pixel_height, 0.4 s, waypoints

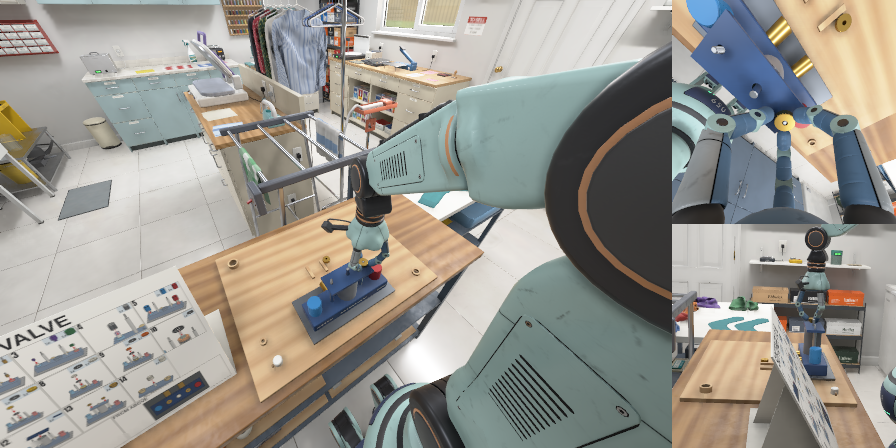R 70 466 346, 0 100 0, 58 0 81, 26, tips 0 -22 146, 18 10 145, -17 10 146. Base. Camera 634, 0 69 72, 100 0 0

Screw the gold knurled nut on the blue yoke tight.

R362260167500403500499t500500500i499500500m500500500 B500500500
